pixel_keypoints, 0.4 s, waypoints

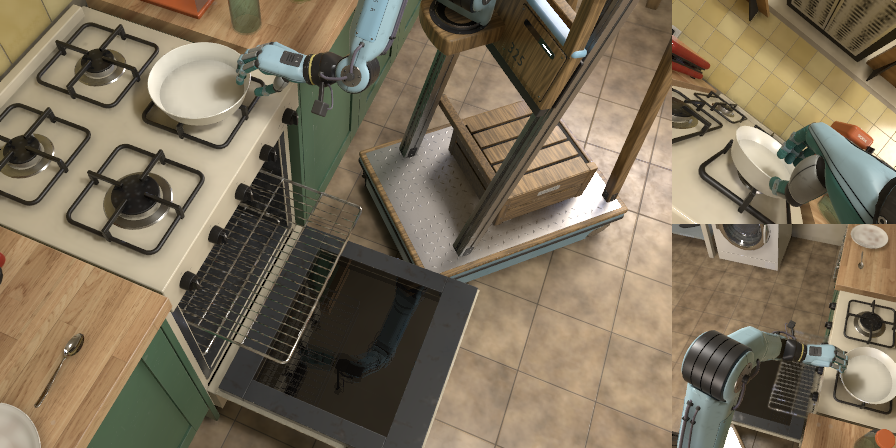R -175 -288 1342, -63 25 74, -73 -51 -45, 27, tips 15 26 124, 21 68 125, 4 68 125, -12 69 122, -28 70 109. Camera 2012, 1 -51 -86

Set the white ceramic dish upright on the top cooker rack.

R439279535418323534398302533t500499500i500500500m500499500r500500500l500500500
